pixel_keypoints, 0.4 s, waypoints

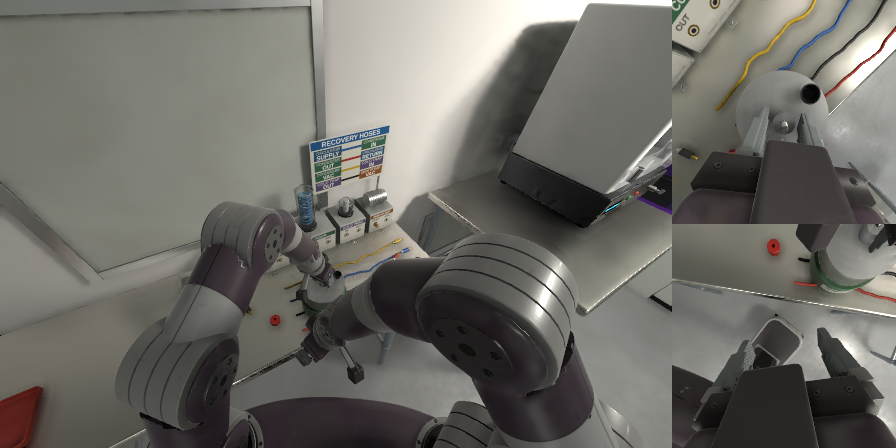R -43 281 605, -24 54 81, 68 -50 54, 91. L -42 175 807, 16 50 85, 87 33 -36, 43. Base. Camera 817, 0 -73 -69

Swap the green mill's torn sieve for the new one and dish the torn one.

R492660500 L477560500488583509484579490 B500500500
